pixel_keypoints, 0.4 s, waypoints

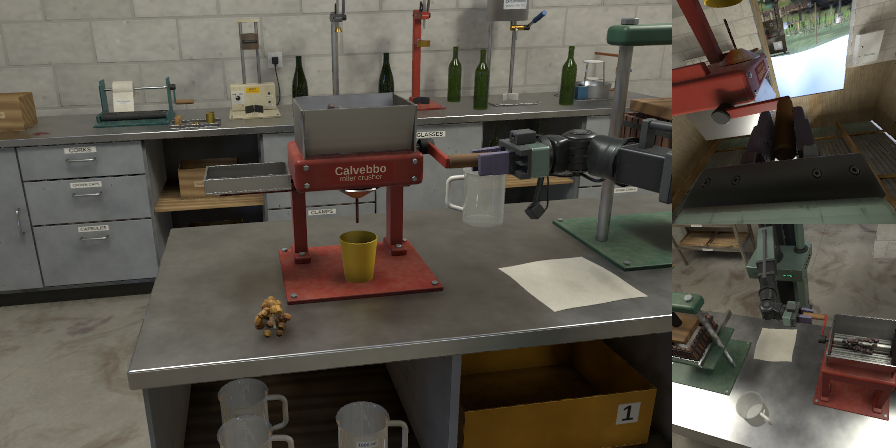R 259 -109 1070, -99 12 -12, 15 32 -93, 24. Base. Camera 515, -3 -94 -34

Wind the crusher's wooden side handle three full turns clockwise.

R692360525639309496644312517
